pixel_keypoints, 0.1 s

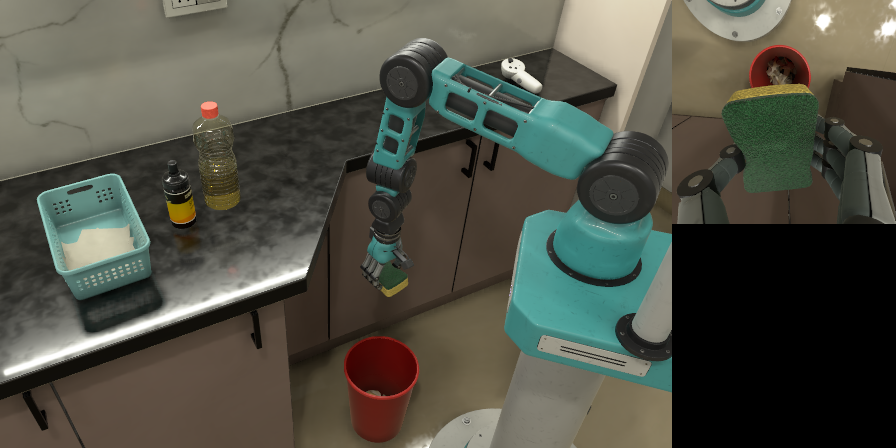R 113 122 1440, -1 76 65, -82 37 -45, 48, tips 0 -36 122, 19 26 123, 0 26 124, -19 26 124. Camera 1652, 1 -76 -65

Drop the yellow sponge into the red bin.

R548547527553593523536607528t500505500i500497499m500496499r500497500
